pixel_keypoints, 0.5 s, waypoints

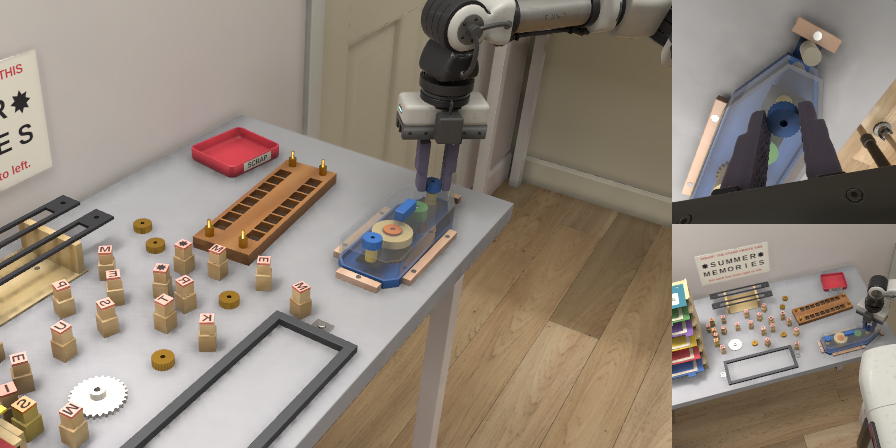R 133 -59 1134, -6 85 53, 99 -2 14, 23. Camera 602, 5 -85 -53

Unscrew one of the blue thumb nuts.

R606312501592442491599425510
